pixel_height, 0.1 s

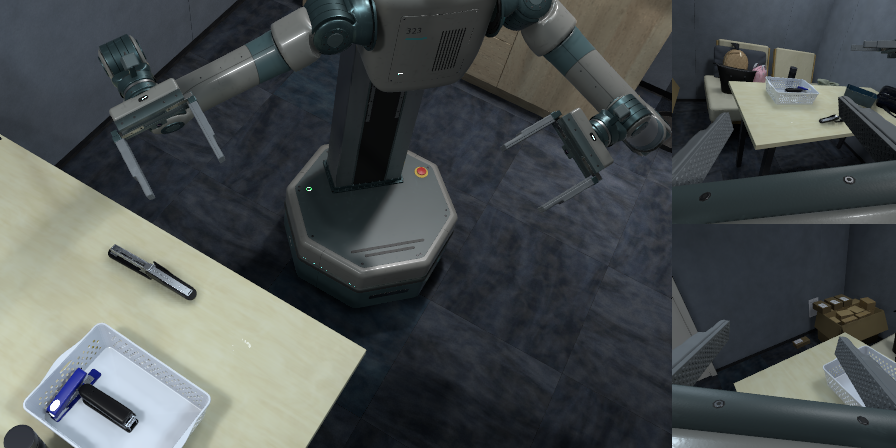R -181 997 755, 51 23 -83, -85 25 -46, 128. L 467 1044 828, -84 16 -52, -54 -37 75, 128. Camera 1409, 7 83 55, 100 -9 0

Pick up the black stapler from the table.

R183172411500500500460
